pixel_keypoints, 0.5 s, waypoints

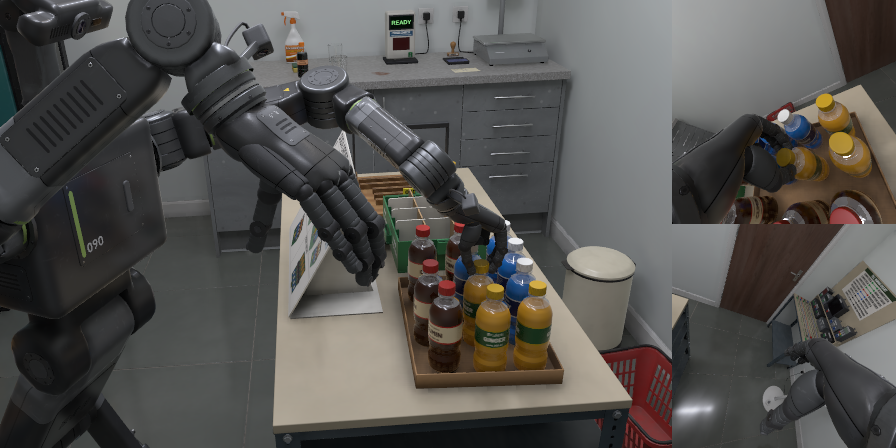R -21 24 588, 4 90 43, 92 13 -36, 96, tips 15 -12 123, 21 106 124, 4 106 125, -13 107 122, -28 104 102. L 257 74 1142, 4 90 43, -93 18 -31, 20, tips 15 -28 124, 24 -63 125, 6 -64 125, -10 -40 63, -21 -39 56. Base. Camera 731, -4 -90 -43

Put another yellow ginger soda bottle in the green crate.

R469348500420524500535552500 L648454492637550495650546491t501487496i499507498m500505498r500499495l500499497 B500500500
